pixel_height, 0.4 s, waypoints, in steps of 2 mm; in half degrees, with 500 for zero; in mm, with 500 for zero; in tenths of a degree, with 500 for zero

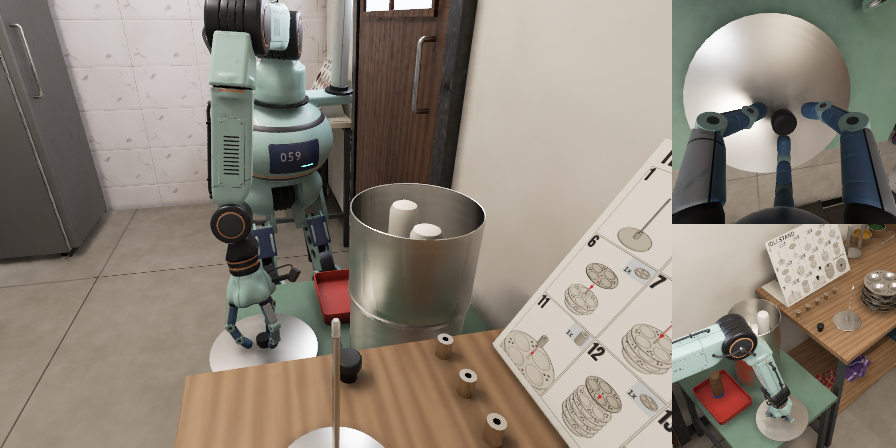R -149 579 622, 18 97 -19, -27 -13 -95, 45, tips 0 -31 147, 27 16 146, -27 15 147. Base. Camera 1179, 0 46 89, 100 0 0

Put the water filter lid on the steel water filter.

R262336300500500500466t500511500i488493500m511494500
